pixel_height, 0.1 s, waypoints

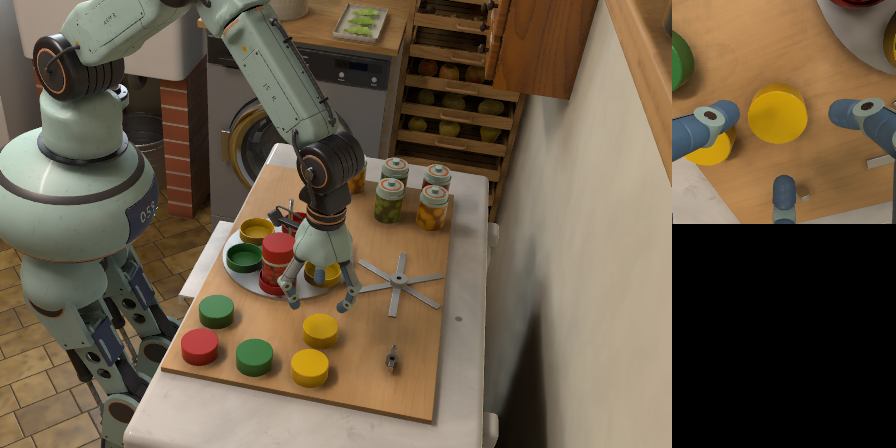R 34 788 893, 0 100 1, 87 0 49, 69, tips 0 -42 146, 37 21 147, -37 22 146. Base. Camera 885, 5 59 81, 100 -8 0

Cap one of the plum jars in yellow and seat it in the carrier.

R320308076499501499501t500500500i500500500m501500500 B500500500
